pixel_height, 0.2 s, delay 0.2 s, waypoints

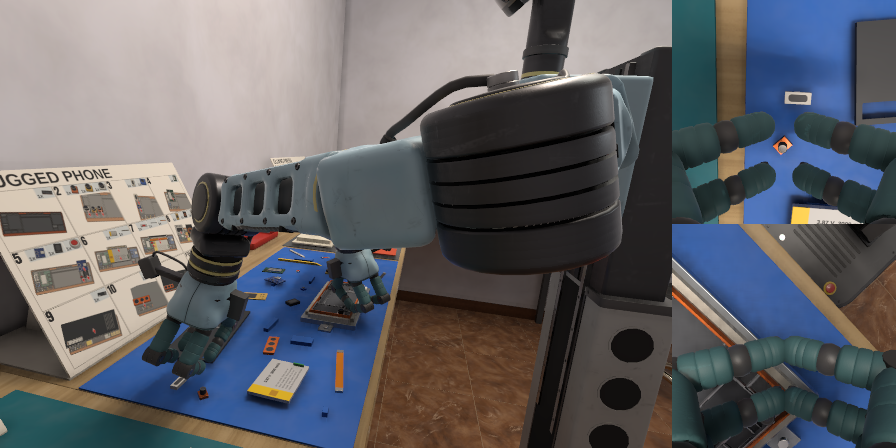R 68 304 654, 22 97 13, 54 -1 -84, 0, tips 19 -5 108, 19 6 109, -19 6 109, -19 -5 109. L -171 287 424, -25 97 5, 18 0 98, 10, tips 19 13 109, 19 -13 109, -19 -13 109, -19 13 109. Base. Camera 326, 1 21 98, 100 -6 0

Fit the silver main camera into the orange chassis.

R356310021t500504497i500493495m500493495r500507495 L187365039t500500500i500499500m500499500r500501500 B500500500
